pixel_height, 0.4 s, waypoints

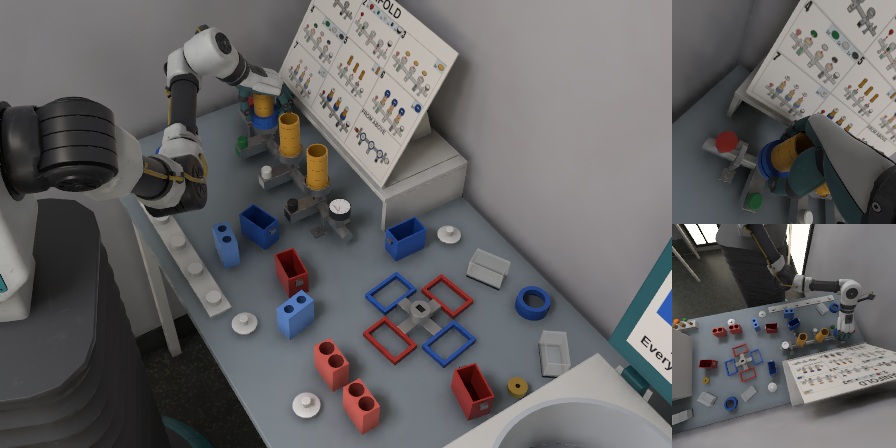R -150 1072 1291, -1 100 1, 91 0 42, 53, tips 14 13 124, 21 81 125, 3 81 125, -12 75 122, -28 90 109. Base. Camera 1186, 0 74 67, 100 0 0

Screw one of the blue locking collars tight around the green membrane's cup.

R263110114499583500485t503519498i499490499m501495499r500500500l500500500 B500500500
